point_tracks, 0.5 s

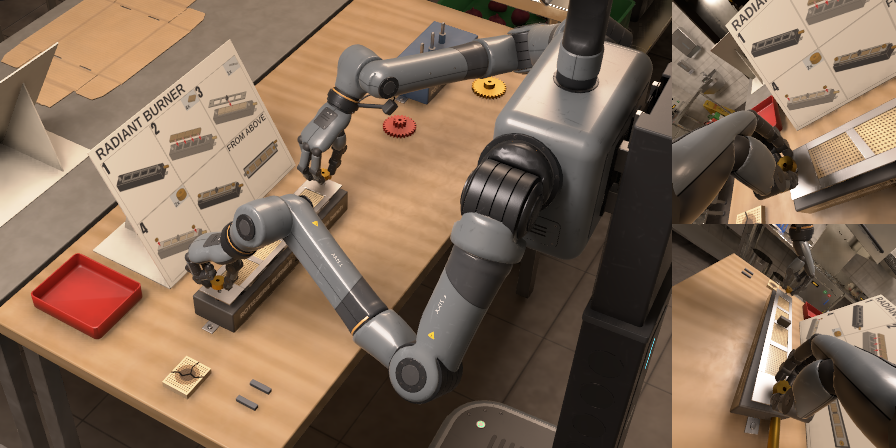R -23 -101 2091, -1 73 69, -76 44 -48, 17, tips 17 29 123, 25 61 124, 6 64 125, -14 43 56. L -210 97 1880, 0 72 70, 92 27 -27, 18, tips 16 -26 124, 25 -61 125, 6 -60 124, -13 -42 56. Camera 2277, 0 -73 -69
0: (323.6, 123.2, 2.008)
1: (330.5, 167.7, 2.099)
2: (316.2, 175.6, 2.082)
3: (0.017, 0.029, 0.123)
4: (0.025, 0.061, 0.124)
5: (0.006, 0.064, 0.125)
6: (-0.014, 0.043, 0.056)
10: (210.8, 229.4, 1.797)
11: (225.7, 281.1, 1.875)
12: (206.5, 275.0, 1.885)
13: (0.016, -0.026, 0.124)
14: (0.025, -0.061, 0.125)
15: (0.006, -0.060, 0.124)
16: (-0.013, -0.042, 0.056)

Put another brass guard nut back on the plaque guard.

0: (323.5, 127.5, 2.015)
1: (327.6, 173.2, 2.103)
2: (319.1, 177.9, 2.092)
3: (0.018, 0.044, 0.119)
4: (0.025, 0.056, 0.122)
5: (0.006, 0.055, 0.121)
6: (-0.013, 0.043, 0.056)
10: (210.8, 229.7, 1.797)
11: (222.0, 280.2, 1.877)
12: (210.2, 276.5, 1.883)
13: (0.019, -0.044, 0.119)
14: (0.024, -0.050, 0.122)
15: (0.006, -0.055, 0.122)
